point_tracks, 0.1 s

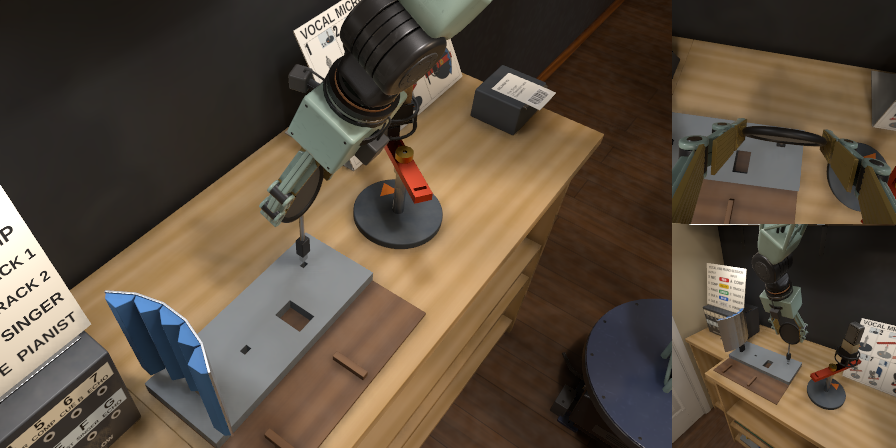R -54 -53 951, -34 42 84, 61 -59 53, 112. Base. Camera 1711, 0 -66 -75
0: (325.1, 146.7, 0.850)
1: (270.5, 213.2, 0.916)
2: (326.2, 164.5, 0.986)
base: (0.000, 0.000, 0.000)

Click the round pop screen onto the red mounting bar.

0: (325.1, 145.7, 0.848)
1: (272.5, 210.3, 0.917)
2: (324.3, 165.3, 0.982)
